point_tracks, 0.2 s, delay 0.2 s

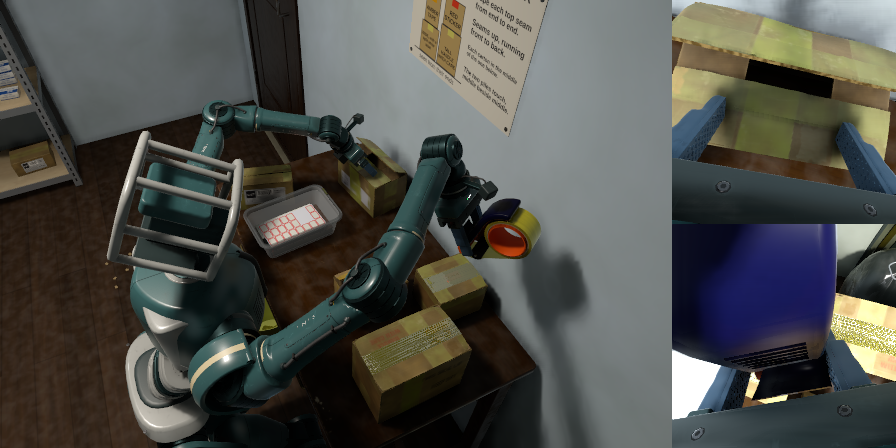R 282 33 1019, 41 80 43, -59 59 -55, 58. L 83 -190 1546, 48 35 81, 54 61 -58, 100. Base. Camera 1895, -2 -68 -73
0: (454.9, 190.1, 0.968)
1: (480.9, 227.6, 1.041)
2: (464.3, 250.8, 0.998)
10: (343.8, 143.3, 1.449)
11: (372.9, 172.4, 1.511)
12: (350.9, 151.6, 1.581)
base: (0.000, 0.000, 0.000)

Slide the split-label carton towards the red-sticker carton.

0: (455.0, 189.8, 0.968)
1: (480.0, 228.8, 1.038)
2: (465.5, 249.0, 1.001)
10: (353.5, 160.7, 1.403)
11: (382.6, 191.3, 1.462)
12: (361.1, 168.2, 1.534)
